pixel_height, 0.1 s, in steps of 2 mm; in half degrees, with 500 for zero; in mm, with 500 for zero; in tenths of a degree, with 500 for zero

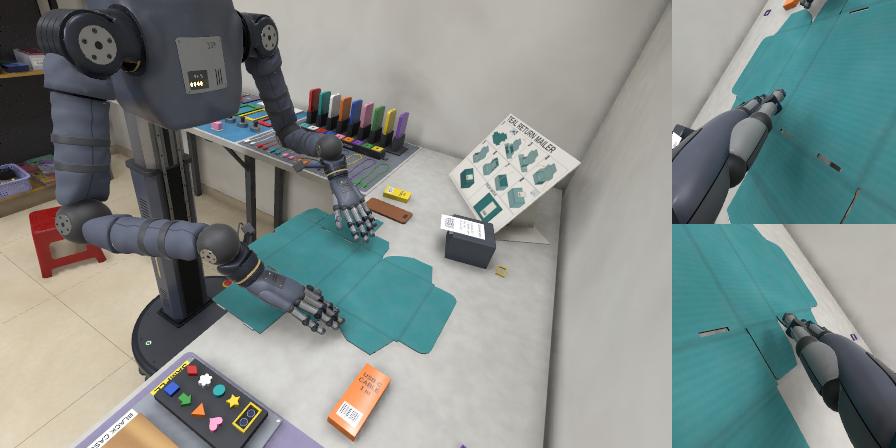R -29 573 474, 15 98 -11, 98 -16 -7, 28, tips 56 104 75, 27 141 100, 5 153 103, -17 145 97, -40 121 87. L 85 550 800, 13 99 -2, -46 8 88, 29, tips 56 -104 75, 27 -143 98, 5 -153 102, -17 -145 97, -40 -121 88. Base. Camera 1414, 7 56 83, 99 -12 0

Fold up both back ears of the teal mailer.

R293336417502482492501t500500500i499502497m500500500l500502497 L325223432499516503499t499501501i500498498m500500500r500500500l500498497 B500500500
